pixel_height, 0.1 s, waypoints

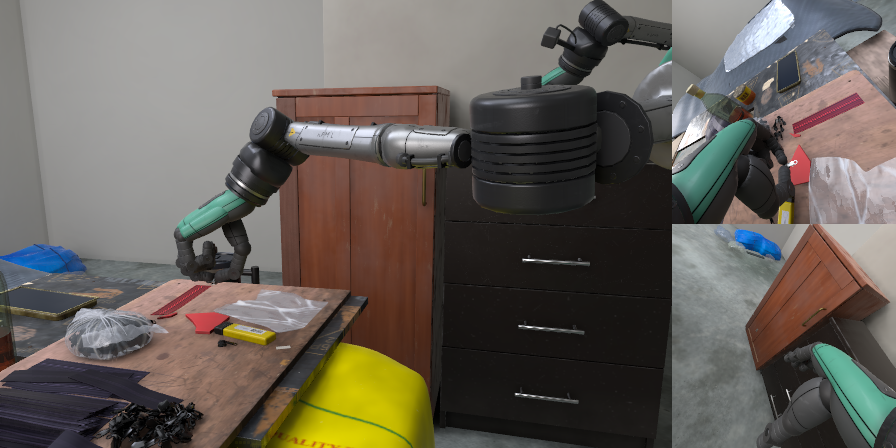R 379 59 1038, 0 100 0, -49 0 87, 96, tips 15 -12 123, 21 106 124, 4 106 125, -13 107 122, -28 104 102. L -168 227 701, 1 100 0, 100 -1 -2, 0, tips 17 -36 106, 19 -53 108, 6 -43 68, -10 -41 61, -22 -40 55. Camera 278, 0 20 98, 100 1 0

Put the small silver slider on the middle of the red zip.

R538139219 L195283043501507500500t501499499i500501498m500500501r500501501l500500500
